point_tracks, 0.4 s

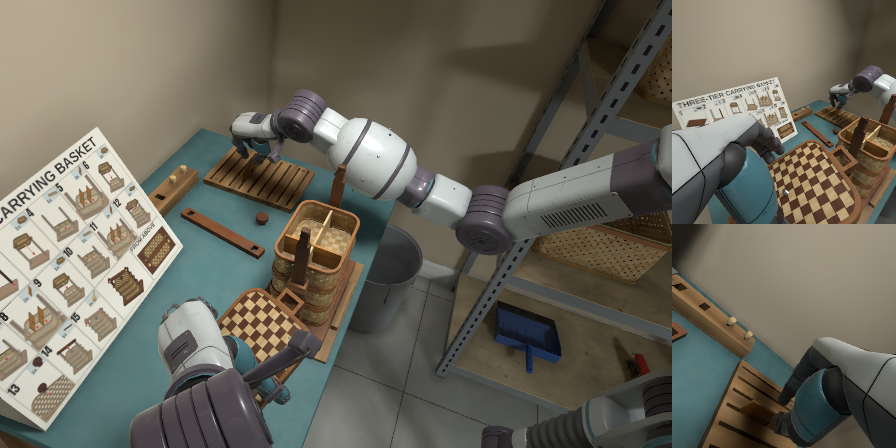R -211 -169 1153, -16 44 88, -84 -54 12, 3, tips 21 41 153, 24 75 155, 8 54 93. L -128 161 590, 18 37 91, 74 57 -37, 119, tips 23 21 149, 30 -123 154, 7 -117 155. Base. Camera 795, 15 -71 -69
0: (250.1, 124.3, 1.047)
1: (253.8, 157.2, 1.152)
2: (246.4, 152.4, 1.155)
3: (0.021, 0.041, 0.153)
4: (0.024, 0.075, 0.155)
5: (0.008, 0.054, 0.093)
10: (191.0, 335.4, 0.480)
11: (271.8, 387.9, 0.564)
12: (200.0, 314.6, 0.616)
13: (0.023, 0.021, 0.149)
14: (0.030, -0.123, 0.154)
15: (0.007, -0.117, 0.155)
base: (0.000, 0.000, 0.000)

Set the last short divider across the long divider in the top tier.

0: (249.7, 133.8, 1.066)
1: (253.0, 164.9, 1.170)
2: (245.6, 160.1, 1.173)
3: (0.022, 0.042, 0.153)
5: (0.008, 0.054, 0.092)
10: (191.0, 335.2, 0.480)
11: (268.2, 384.1, 0.566)
12: (203.1, 317.7, 0.613)
13: (0.021, 0.017, 0.150)
15: (0.007, -0.107, 0.155)
